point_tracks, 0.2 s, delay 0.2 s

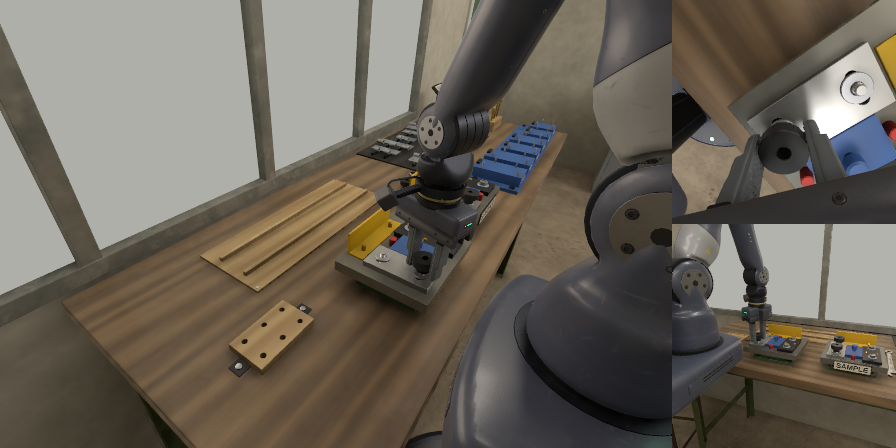R 143 66 559, -2 84 54, -59 -45 67, 37. Base. Camera 438, 2 -84 -54
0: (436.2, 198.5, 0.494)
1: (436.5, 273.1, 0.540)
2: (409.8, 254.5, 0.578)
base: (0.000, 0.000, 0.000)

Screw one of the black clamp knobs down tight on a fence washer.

0: (434.8, 199.9, 0.497)
1: (421.1, 268.4, 0.553)
2: (422.6, 261.1, 0.569)
